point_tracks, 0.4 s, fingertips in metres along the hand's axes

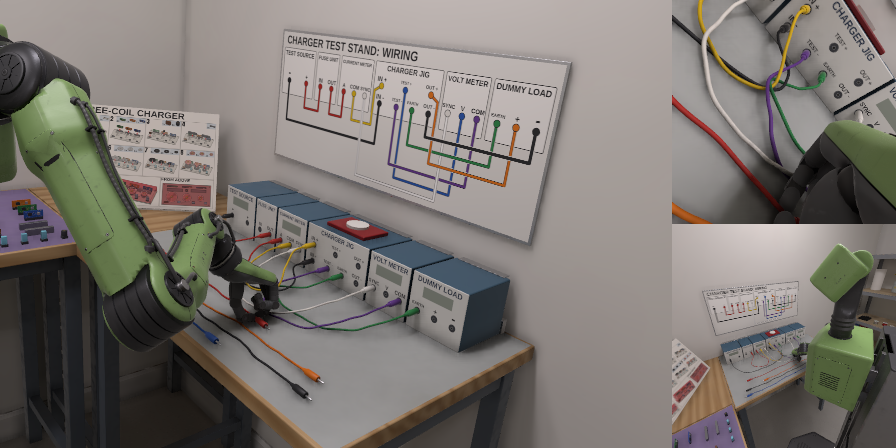R -149 188 1121, 11 98 14, 72 -18 67, 0, tips 17 36 106, 19 51 107, 7 43 71, -10 40 63. Base. Camera 536, 11 -95 -31
0: (248.4, 260.1, 1.105)
1: (252.6, 322.9, 1.114)
2: (261.1, 319.9, 1.128)
3 thumb: (0.017, 0.036, 0.106)
4 index: (0.019, 0.051, 0.107)
5 middle: (0.007, 0.043, 0.071)
6 ring: (-0.010, 0.040, 0.063)
base: (0.000, 0.000, 0.000)

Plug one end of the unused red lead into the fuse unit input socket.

0: (246.6, 239.1, 1.091)
1: (254.3, 302.6, 1.100)
2: (263.0, 299.4, 1.113)
3 thumb: (0.018, 0.039, 0.105)
4 index: (0.020, 0.048, 0.106)
5 middle: (0.007, 0.043, 0.067)
6 ring: (-0.010, 0.040, 0.058)
